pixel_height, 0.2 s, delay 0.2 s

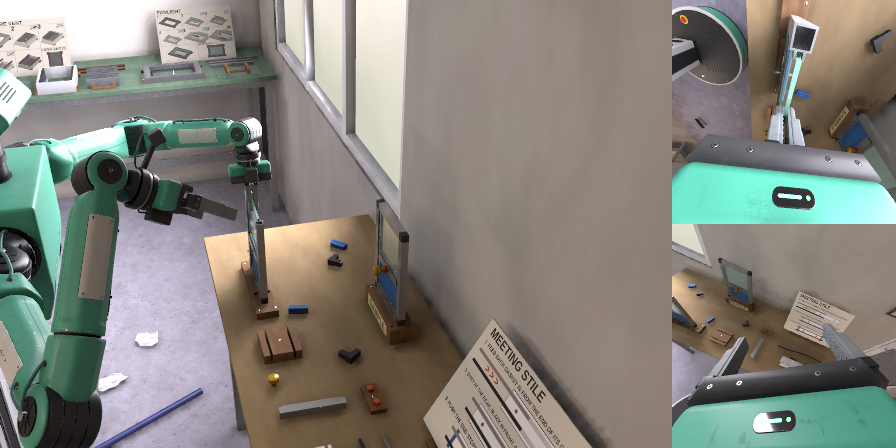R -222 618 1118, 75 54 38, 62 -36 -70, 110. L -239 966 1785, 6 97 -23, 97 0 26, 4. Base. Camera 1253, 0 50 87, 100 1 0

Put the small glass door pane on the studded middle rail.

R211212635500500500500 L252206283500500499496 B500500500
